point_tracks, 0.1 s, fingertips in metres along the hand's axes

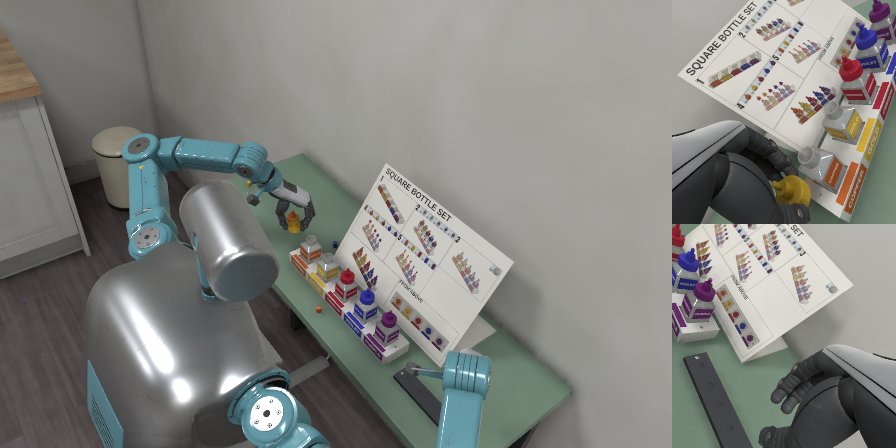R 231 318 1082, -6 75 66, 51 -54 67, 25, tips 15 27 124, 24 67 125, 6 66 125. L -106 2 1456, -6 75 66, -98 6 -17, 25, tips 15 -26 124, 24 -65 126, 6 -66 125. Base. Camera 1092, 6 -75 -66
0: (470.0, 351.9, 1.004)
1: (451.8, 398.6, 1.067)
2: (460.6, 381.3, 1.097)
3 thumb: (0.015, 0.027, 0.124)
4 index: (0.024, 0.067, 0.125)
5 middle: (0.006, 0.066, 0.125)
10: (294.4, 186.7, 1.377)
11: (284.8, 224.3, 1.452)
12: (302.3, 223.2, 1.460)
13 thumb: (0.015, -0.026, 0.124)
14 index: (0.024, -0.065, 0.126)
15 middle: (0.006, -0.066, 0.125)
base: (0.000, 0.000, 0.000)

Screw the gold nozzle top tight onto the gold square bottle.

0: (470.2, 351.9, 1.003)
1: (451.9, 398.6, 1.067)
2: (460.7, 381.2, 1.097)
3 thumb: (0.015, 0.027, 0.125)
5 middle: (0.006, 0.067, 0.125)
10: (304.6, 187.8, 1.348)
11: (297.5, 226.6, 1.423)
12: (308.9, 224.5, 1.432)
13 thumb: (0.017, -0.043, 0.119)
14 index: (0.023, -0.055, 0.123)
15 middle: (0.006, -0.057, 0.122)
